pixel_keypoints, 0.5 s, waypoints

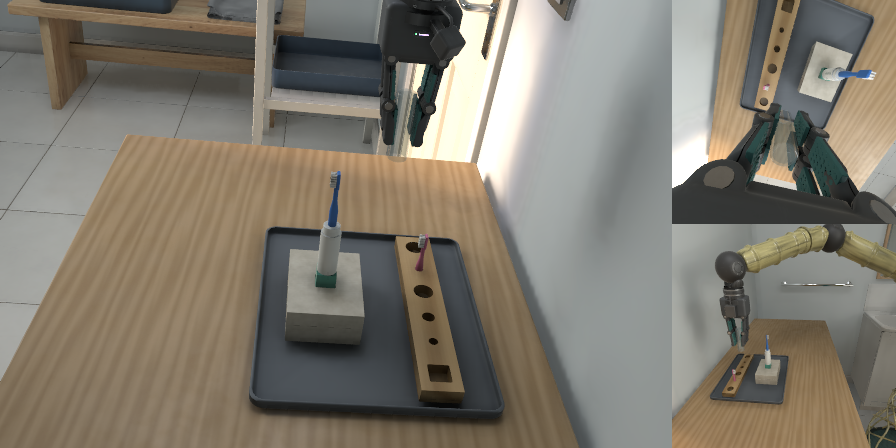R 79 -120 808, -10 82 57, -100 -6 -7, 20. Base. Camera 582, 10 -82 -57

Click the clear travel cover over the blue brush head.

R522184360524356373490351373 B500500500
